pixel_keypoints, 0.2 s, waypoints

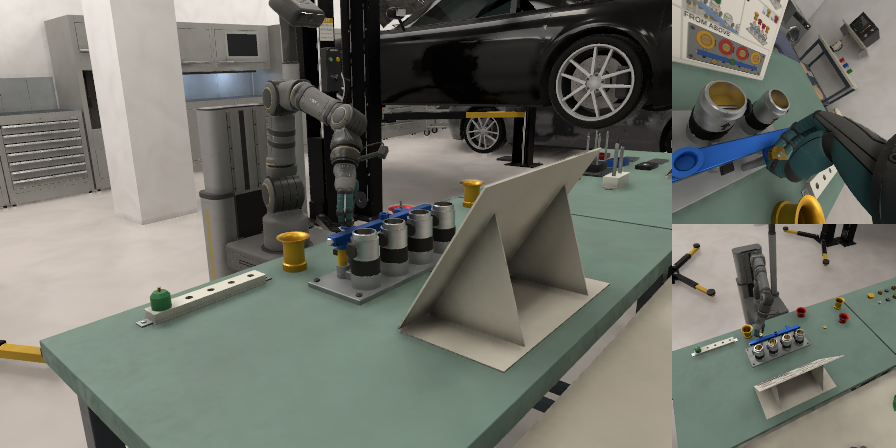R 27 -11 1106, 5 95 30, -21 30 -93, 17, tips 13 25 104, 17 55 106, 3 54 105. Base. Camera 419, -4 -96 -28

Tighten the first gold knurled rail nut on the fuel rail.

R509406501516489488507492508t503511497i499488496m501495498 B500500500
